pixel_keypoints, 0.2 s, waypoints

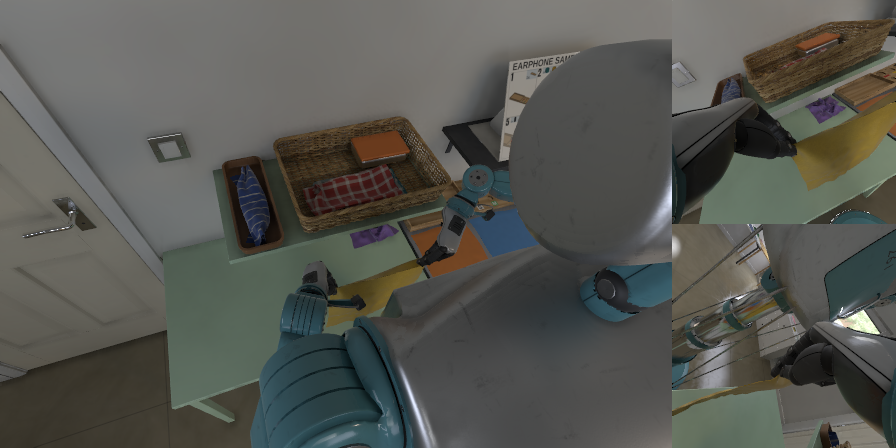R 221 90 821, -48 62 62, -27 57 -78, 0, tips 10 50 121, 20 40 122, 3 54 127. L -9 147 763, 33 43 84, 33 78 -53, 0, tips 15 -41 126, 22 -50 126, 6 -48 125. Base. Camera 1095, 6 -58 -81

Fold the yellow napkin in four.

Rt508519491i498490494m502487494 Lt503469486i497520490m499510495 B500500500
